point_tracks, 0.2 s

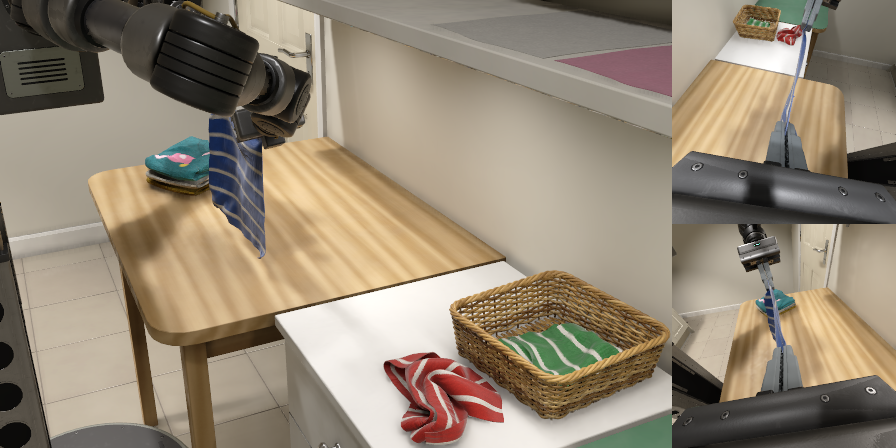R -137 -167 1369, -26 5 97, 93 -26 26, 2. L -242 -248 1587, 42 85 -31, -88 30 -37, 2. Camera 691, -2 -91 -40
0: (269.4, 116.3, 1.253)
1: (251.6, 130.0, 1.366)
2: (263.4, 127.2, 1.372)
10: (195.7, 55.6, 1.624)
11: (211.9, 103.0, 1.583)
12: (221.9, 100.4, 1.591)

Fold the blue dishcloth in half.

0: (269.7, 116.0, 1.252)
1: (252.4, 130.1, 1.365)
2: (263.5, 127.5, 1.371)
10: (195.6, 55.6, 1.625)
11: (212.2, 102.7, 1.584)
12: (221.4, 100.4, 1.591)
